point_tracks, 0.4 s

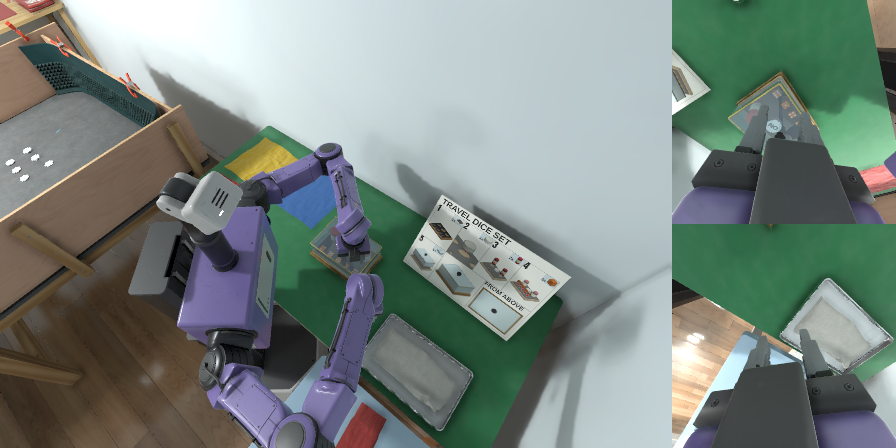R 77 268 963, 5 54 84, 99 -12 2, 44. L 52 113 1064, 3 53 85, -99 10 -3, 44. Base. Camera 1146, -4 -54 -84
0: (362.6, 302.3, 0.862)
1: (350.7, 317.8, 0.962)
2: (372.9, 315.0, 0.964)
10: (352.0, 240.2, 0.963)
11: (341.5, 259.7, 1.063)
12: (361.5, 257.5, 1.065)
base: (0.000, 0.000, 0.000)

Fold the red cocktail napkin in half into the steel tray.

0: (362.8, 301.8, 0.863)
1: (350.9, 317.4, 0.963)
2: (373.0, 314.5, 0.964)
10: (351.9, 239.9, 0.963)
11: (341.3, 259.4, 1.064)
12: (361.4, 257.3, 1.066)
base: (0.000, 0.000, 0.158)
